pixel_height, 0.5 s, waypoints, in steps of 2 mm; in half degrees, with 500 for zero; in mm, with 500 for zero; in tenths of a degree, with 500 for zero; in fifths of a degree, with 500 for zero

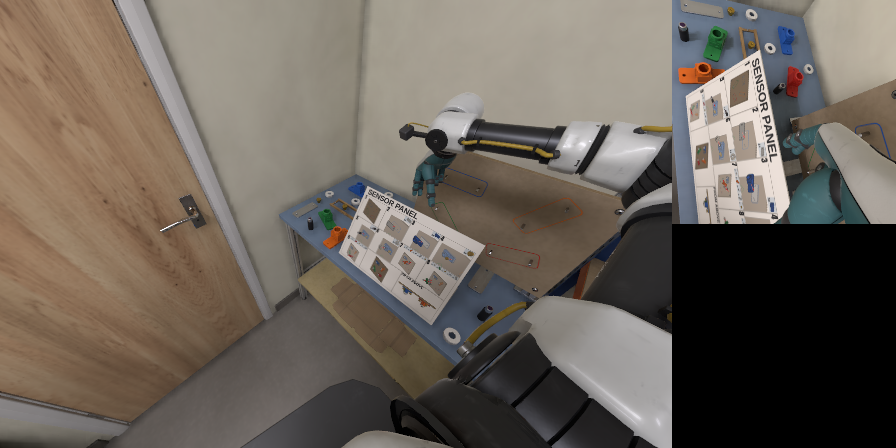R 246 366 517, 3 93 -36, 3 35 93, 96, tips 15 -12 123, 23 106 124, 6 106 125, -10 40 66, -21 39 60. Base. Head -30 42. Camera 1544, 0 67 74, 100 0 0

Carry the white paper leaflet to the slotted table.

R433190594490533498464t500522501i501476501m500478500r500500500l500500500 B500500500
